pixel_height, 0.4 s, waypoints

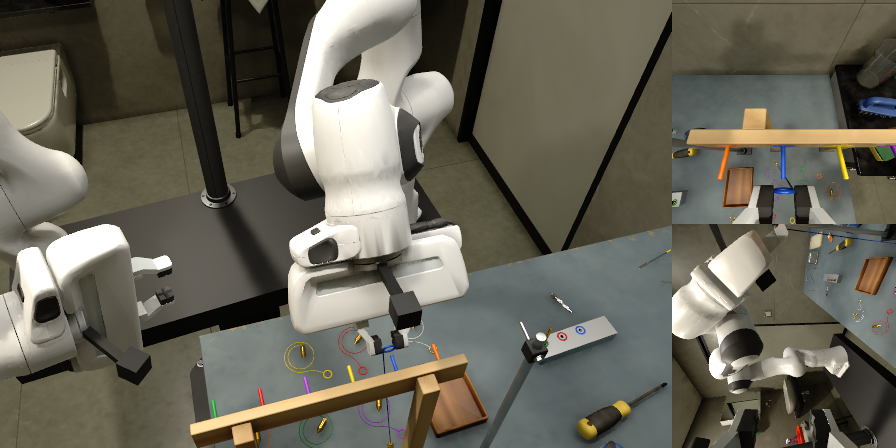R -205 557 399, 82 17 54, -14 98 -10, 40. L 57 579 336, 16 79 -59, -96 0 -27, 16. Camera 970, 0 75 66, 100 0 0

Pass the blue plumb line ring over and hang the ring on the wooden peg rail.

R160282413499501500500 L391355385500500500495
